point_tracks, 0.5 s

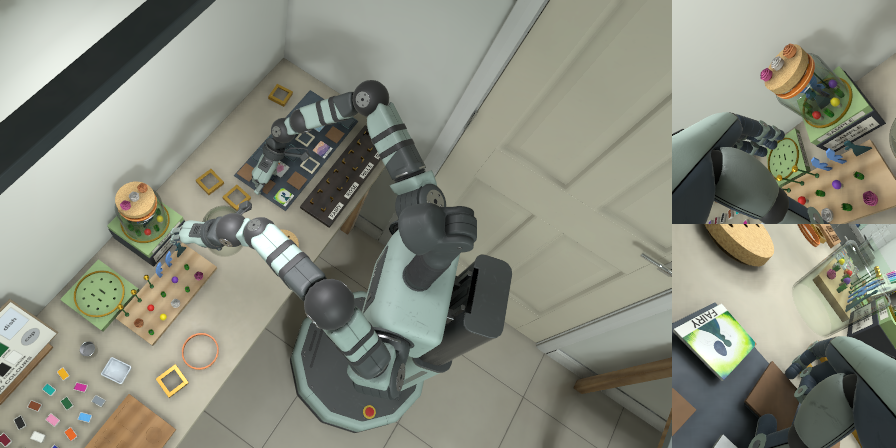R -214 -117 1676, -13 39 91, -55 74 -39, 26, tips 13 12 91, 14 65 92, 5 36 59, -9 34 53. L -328 40 1314, -14 39 91, 95 31 1, 81, tips 13 10 103, 18 -89 104, 3 -89 105, -11 -90 102. Base. Camera 1526, 14 -39 -91
0: (265.2, 165.4, 1.566)
1: (268.9, 179.2, 1.685)
2: (259.9, 189.8, 1.667)
3: (0.013, 0.012, 0.091)
4: (0.014, 0.065, 0.092)
5: (0.005, 0.036, 0.059)
6: (-0.009, 0.034, 0.053)
10: (192.6, 220.0, 1.204)
11: (217.7, 246.3, 1.314)
12: (177.4, 233.3, 1.313)
13: (0.013, 0.010, 0.103)
14: (0.018, -0.089, 0.104)
15: (0.003, -0.089, 0.105)
16: (-0.011, -0.090, 0.102)
base: (0.000, 0.000, 0.000)

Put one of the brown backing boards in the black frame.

0: (270.5, 162.8, 1.546)
1: (272.5, 178.7, 1.662)
2: (266.4, 185.9, 1.649)
3: (0.013, 0.017, 0.090)
4: (0.014, 0.060, 0.091)
5: (0.005, 0.036, 0.055)
6: (-0.009, 0.034, 0.050)
10: (192.4, 220.0, 1.205)
11: (217.6, 246.3, 1.314)
12: (177.3, 233.3, 1.313)
